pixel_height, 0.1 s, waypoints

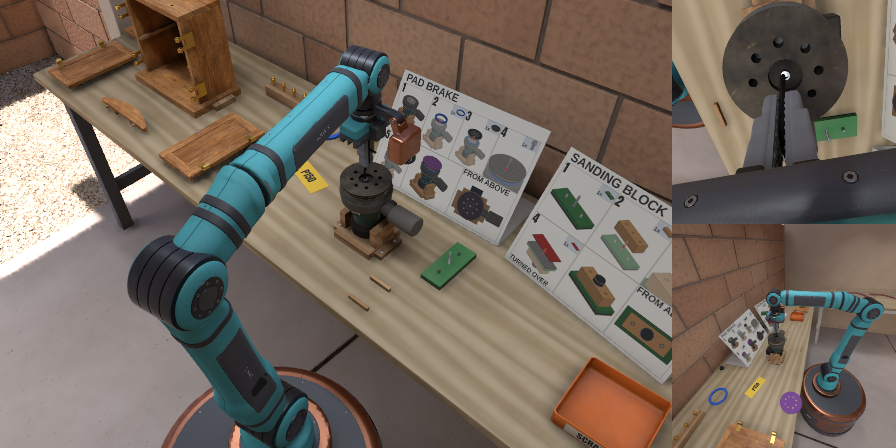R 23 831 1015, 0 100 1, 68 -1 73, 5. Base. Camera 1084, -4 71 70, 100 5 0

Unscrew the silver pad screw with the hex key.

R365159252499565501496 B500500500
